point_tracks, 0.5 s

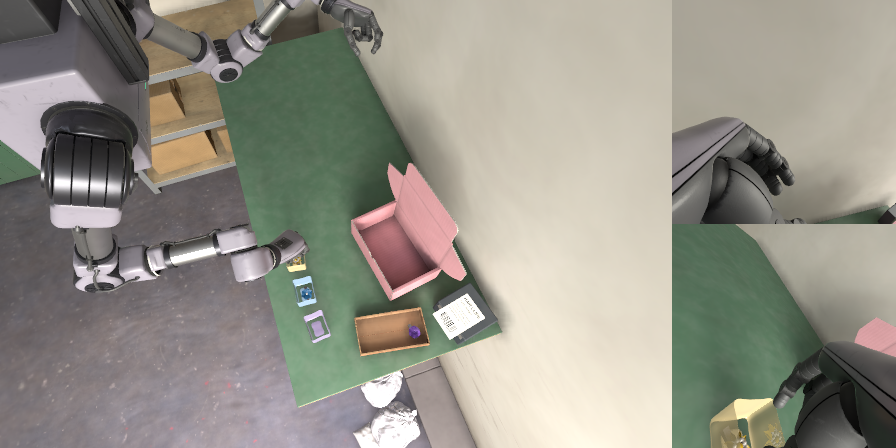R -120 81 1061, 22 39 89, 52 -82 24, 21, tips 15 21 124, 23 72 126, 5 44 74, -11 40 66, -27 38 59. L 79 -466 971, 22 96 17, -97 24 -8, 31, tips 15 -24 124, 23 -70 125, 5 -70 125, -11 -40 66, -27 -37 59. Base. Camera 1057, -3 -44 -90
0: (279.4, 235.9, 0.954)
1: (290.0, 256.8, 1.056)
2: (297.8, 244.9, 1.066)
3: (0.015, 0.021, 0.124)
4: (0.023, 0.072, 0.126)
5: (0.005, 0.044, 0.074)
6: (-0.011, 0.040, 0.066)
7: (-0.027, 0.038, 0.059)
10: (355.1, 0.0, 0.950)
11: (355.4, 49.9, 0.969)
12: (373.7, 46.1, 0.973)
13: (0.015, -0.024, 0.124)
14: (0.023, -0.070, 0.125)
15: (0.005, -0.070, 0.125)
16: (-0.011, -0.040, 0.066)
17: (-0.027, -0.037, 0.059)
base: (0.000, 0.000, 0.000)

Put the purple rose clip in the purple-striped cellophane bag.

0: (283.3, 237.1, 0.928)
1: (293.8, 259.5, 1.029)
2: (302.6, 246.0, 1.040)
3: (0.015, 0.018, 0.124)
4: (0.023, 0.075, 0.126)
5: (0.005, 0.044, 0.075)
6: (-0.012, 0.040, 0.066)
10: (355.0, 0.1, 0.950)
11: (355.2, 50.0, 0.969)
12: (373.7, 46.2, 0.973)
14: (0.022, -0.070, 0.126)
15: (0.005, -0.070, 0.126)
16: (-0.011, -0.040, 0.065)
